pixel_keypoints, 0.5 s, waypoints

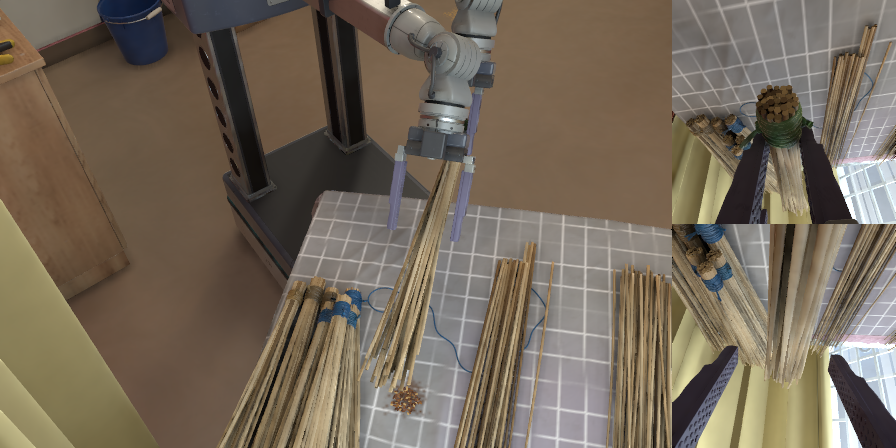R 125 4 986, -15 98 12, 94 18 -29, 80. L 198 -127 1130, -9 96 27, 94 17 -29, 25. Camera 951, -10 -68 -73

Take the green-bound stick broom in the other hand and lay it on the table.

R605376525563485548629502549 L629270500625383503613381496
